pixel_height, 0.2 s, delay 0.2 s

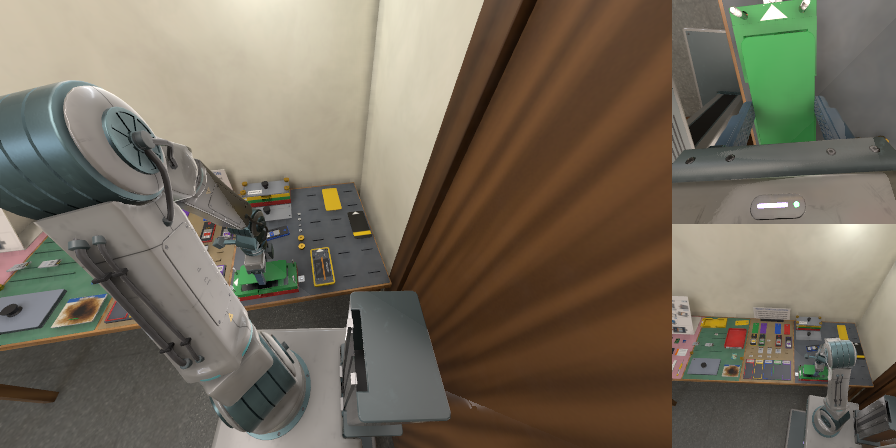R -230 617 370, -6 100 0, -16 -1 99, 68. Base. Head -91 47. Camera 704, 0 74 68, 100 0 0

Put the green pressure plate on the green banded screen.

R263274061500499500494 E500500
